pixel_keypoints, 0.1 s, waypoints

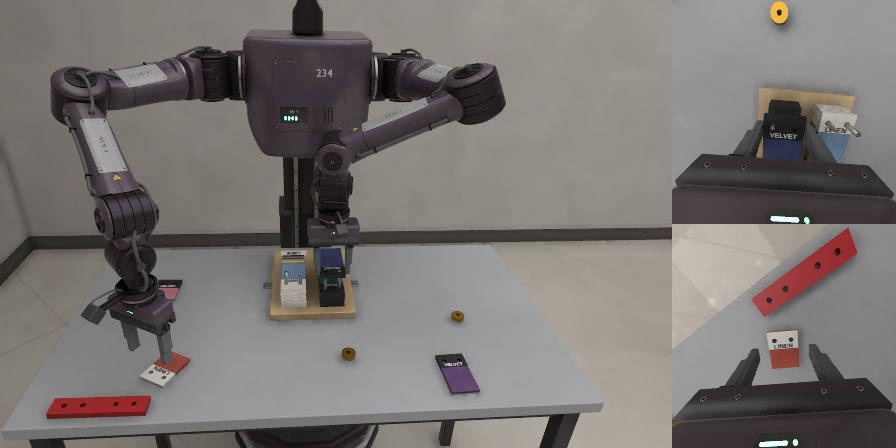R -352 238 898, -3 88 47, -91 -22 36, 70. L -8 102 1091, -3 88 47, -100 2 -9, 57. Base. Camera 1553, 3 -88 -47

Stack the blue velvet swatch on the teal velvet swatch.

R307608506336696506299674505 L497503506481572506510571506 B500500500
